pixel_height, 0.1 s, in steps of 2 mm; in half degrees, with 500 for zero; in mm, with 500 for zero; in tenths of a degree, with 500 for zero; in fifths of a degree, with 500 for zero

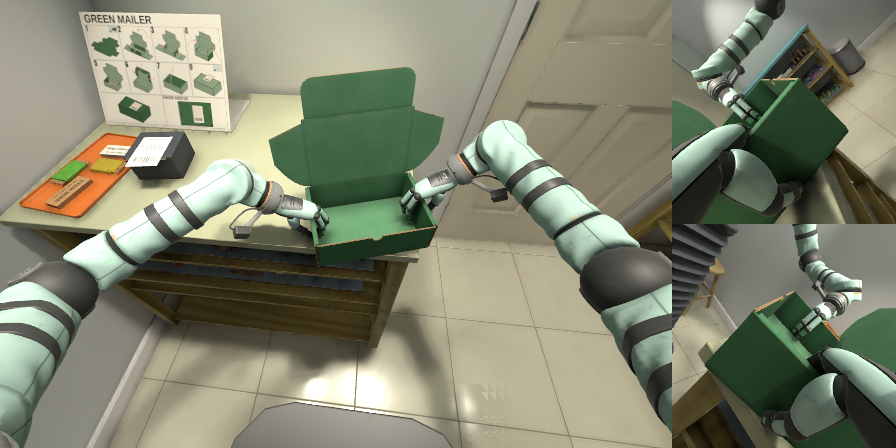R 169 483 400, -16 99 -2, -98 -16 -13, 14, tips 13 26 104, 17 53 105, 3 52 106. L -57 492 357, 21 98 2, -98 21 -6, 5, tips 14 -31 103, 18 -49 105, 4 -48 104. Base. Head 7 43. Camera 1328, -1 79 61, 100 2 0

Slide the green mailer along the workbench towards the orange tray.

R414214421500501501492t500503500i500495500m500494500 L313231420500500500495t500491497i499507498m500502499 B500500500
